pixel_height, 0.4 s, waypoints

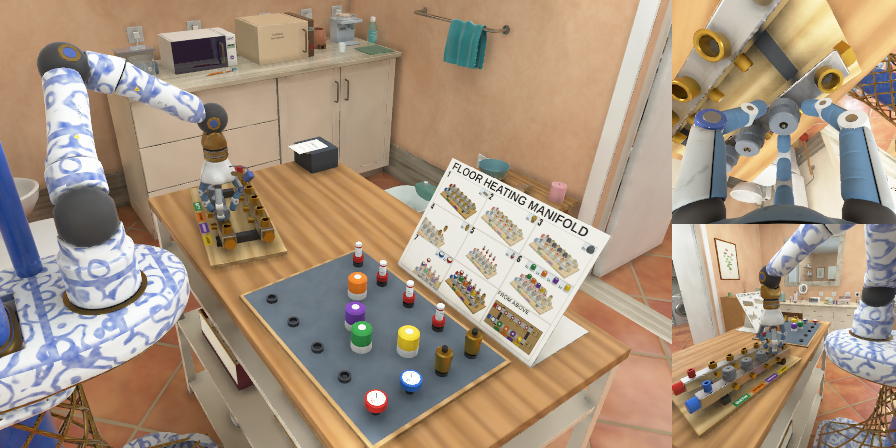R -294 701 1216, -1 100 0, -78 -1 -62, 46, tips 0 -31 146, 27 16 147, -27 16 147. Base. Camera 801, 1 52 85, 100 -1 0

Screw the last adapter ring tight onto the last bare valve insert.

R221208103501444500498t500501500i499499500m502499499 B500500500
